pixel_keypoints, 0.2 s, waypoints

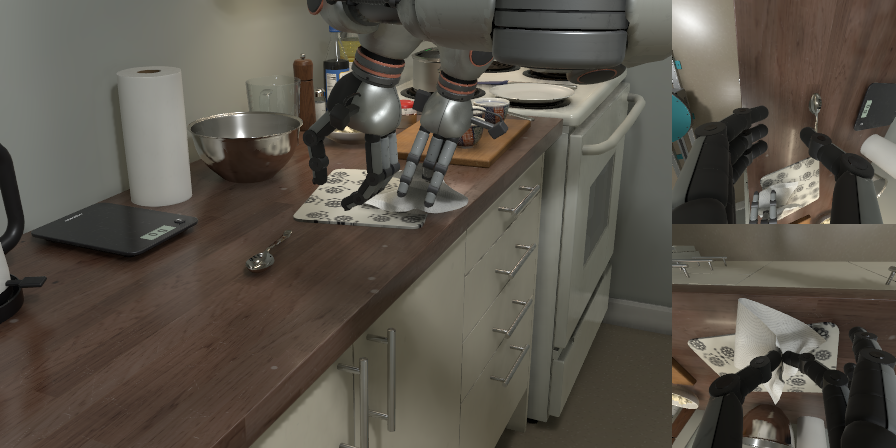R 157 -84 1350, -18 81 55, -39 46 -80, 0, tips 0 -12 143, 23 79 145, 0 6 143, -23 80 145. L 5 -52 1045, -28 84 47, -84 -45 30, 37, tips 0 28 144, 23 -26 147, 0 -26 147, -23 -26 146. Base. Camera 465, -2 -94 -35

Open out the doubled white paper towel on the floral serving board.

R609329500594422501590432498t500505498i500500500m500495498r500501500 L531310500486424499521451501t500500500i500500500m500500500r500500500 B500500500
